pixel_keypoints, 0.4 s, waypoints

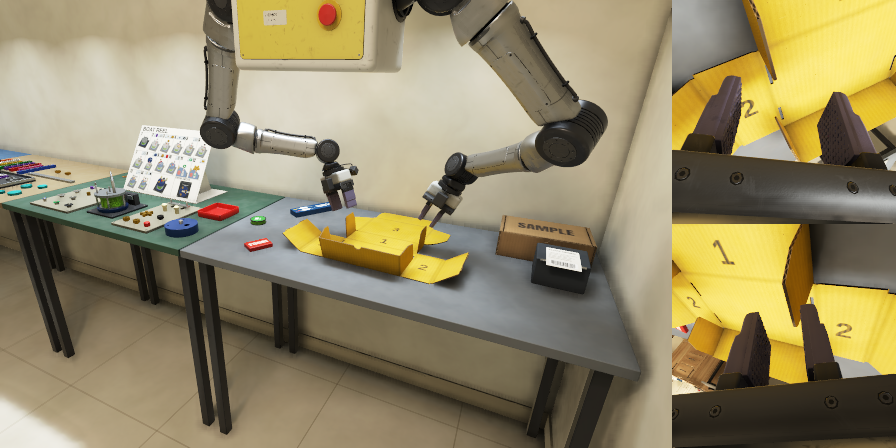R 271 -15 1132, -46 80 39, 78 57 -25, 28. L 24 -61 1217, 29 95 11, 59 -9 -80, 63. Base. Camera 503, 2 -93 -37

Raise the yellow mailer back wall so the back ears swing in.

R608436546582485506597495502 L498414462505476449500469489 B500500500
